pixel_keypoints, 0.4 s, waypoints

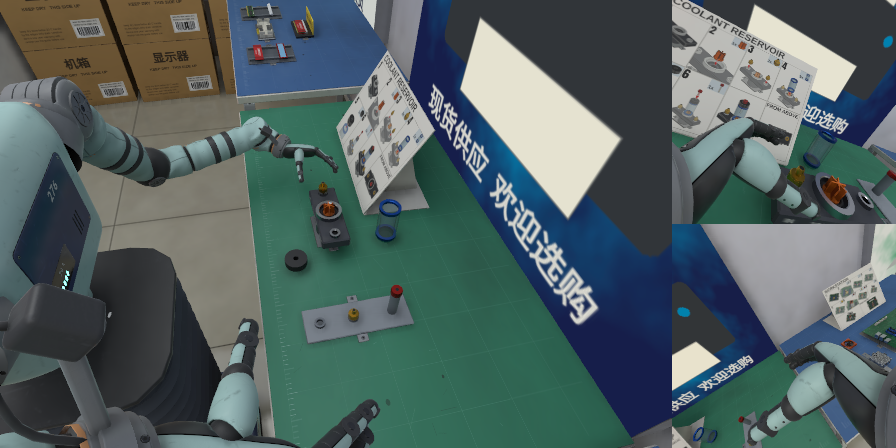R -21 103 274, 26 -28 92, 81 58 -5, 81, tips 13 -10 103, 18 89 104, 3 90 105. L -46 -133 1049, 44 84 -31, -88 34 -34, 81, tips 13 10 103, 20 -89 104, 5 -89 105. Base. Camera 801, 3 -67 -74

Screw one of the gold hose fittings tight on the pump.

R374916500 L464363477469430500495417492t500484501i500516501m500514500
